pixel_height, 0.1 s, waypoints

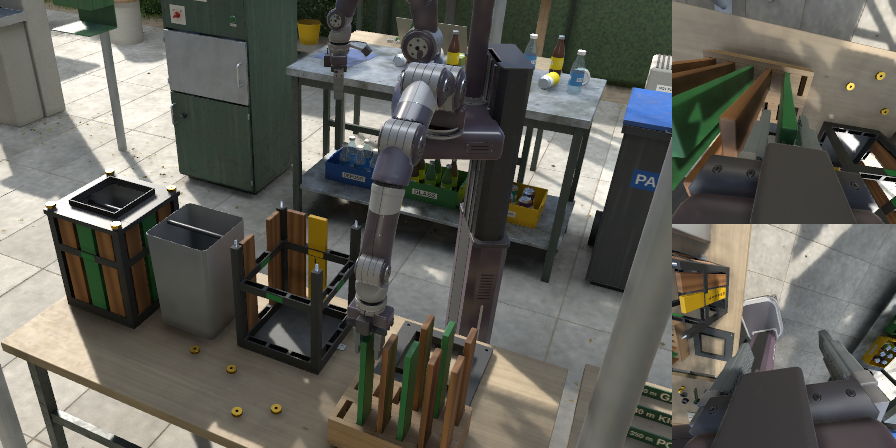R 22 704 2001, 0 100 0, -1 0 100, 94. L 96 1015 1137, 1 100 0, -90 0 43, 37. Base. Camera 1323, 1 51 86, 100 -2 0

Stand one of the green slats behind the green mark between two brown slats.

R337089618500500500500 L368349306499500500501 B500500500
